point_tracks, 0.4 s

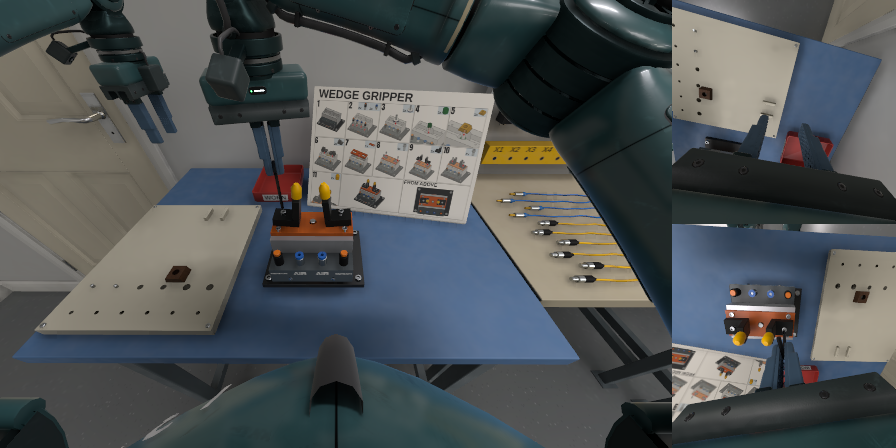R -93 -88 336, -2 69 72, -96 18 -19, 4. L -359 -191 464, 0 73 68, 0 -68 73, 43. Base. Head 0 43. Camera 1245, 0 -73 -68
0: (253.1, 69.3, 0.249)
1: (281.0, 163.1, 0.339)
2: (264.6, 165.2, 0.334)
10: (124.7, 59.6, 0.382)
11: (169.8, 125.2, 0.487)
12: (152.6, 136.9, 0.441)
base: (0.000, 0.000, 0.000)
head: (0.001, 0.751)

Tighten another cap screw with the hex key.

0: (253.0, 74.4, 0.253)
1: (279.4, 166.1, 0.342)
2: (265.9, 167.9, 0.338)
10: (124.6, 59.7, 0.382)
11: (169.8, 125.2, 0.487)
12: (152.6, 137.0, 0.441)
